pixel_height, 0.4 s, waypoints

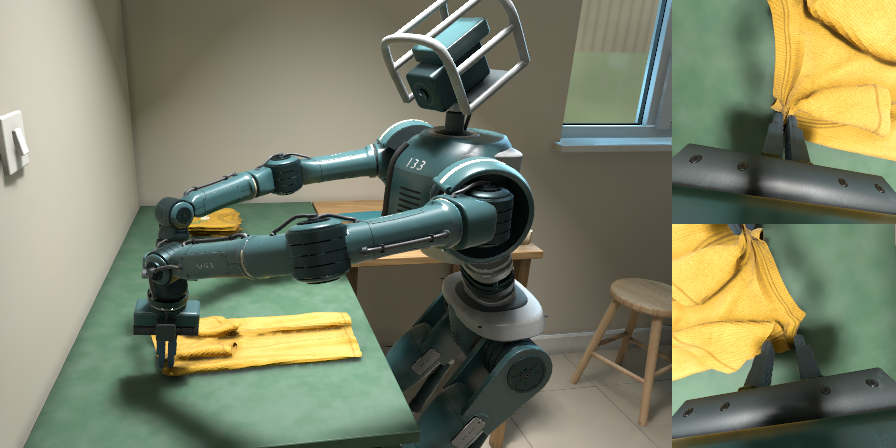R -335 568 1056, -6 98 -20, -99 -9 -14, 28. L -300 589 907, -13 98 12, 98 10 20, 5. Base. Camera 616, 1 33 95, 100 -3 0

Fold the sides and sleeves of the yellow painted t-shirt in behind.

R169306059500507498500 L165358027500500500499 B500500500
